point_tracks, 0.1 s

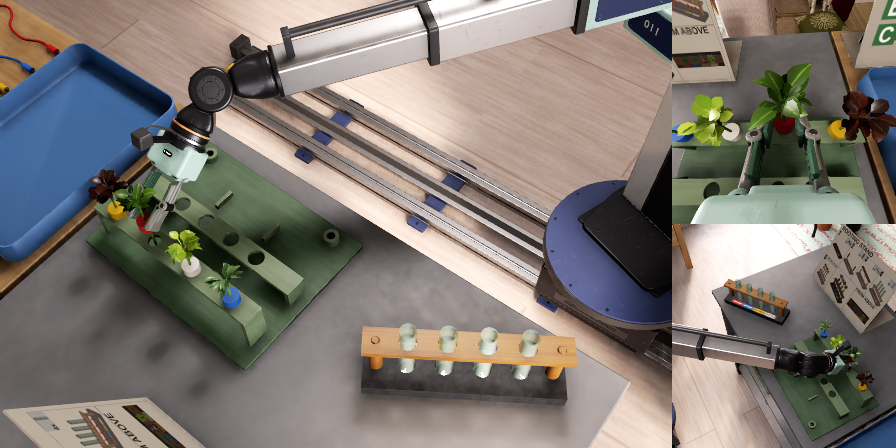R -302 -13 1248, -49 86 15, -77 -51 39, 27. Base. Camera 1164, -5 -56 -83
0: (179.8, 148.9, 1.230)
1: (155.3, 222.4, 1.239)
2: (135.1, 207.4, 1.257)
base: (0.000, 0.000, 0.000)

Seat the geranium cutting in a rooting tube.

0: (172.0, 123.7, 1.182)
1: (144.3, 198.8, 1.192)
2: (127.8, 186.7, 1.207)
